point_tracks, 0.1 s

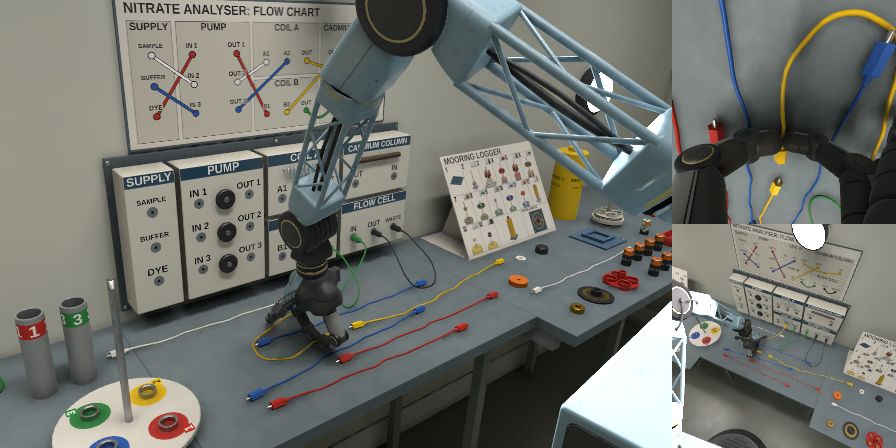R -35 240 1137, 5 86 51, -69 -33 64, 0, tips 0 -14 157, 30 122 160, 0 8 160, -30 119 161. Base. Camera 652, 3 -93 -37
0: (313.7, 293.2, 1.076)
1: (321.3, 341.9, 1.131)
2: (314.8, 337.3, 1.143)
3: (0.000, -0.014, 0.157)
4: (0.030, 0.122, 0.160)
5: (0.000, 0.008, 0.160)
6: (-0.030, 0.119, 0.161)
base: (0.000, 0.000, 0.000)

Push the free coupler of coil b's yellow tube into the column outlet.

0: (313.8, 283.3, 1.068)
1: (321.5, 332.8, 1.123)
2: (314.9, 328.2, 1.135)
3: (0.000, -0.012, 0.156)
4: (0.030, 0.120, 0.161)
5: (0.000, 0.003, 0.157)
6: (-0.030, 0.116, 0.163)
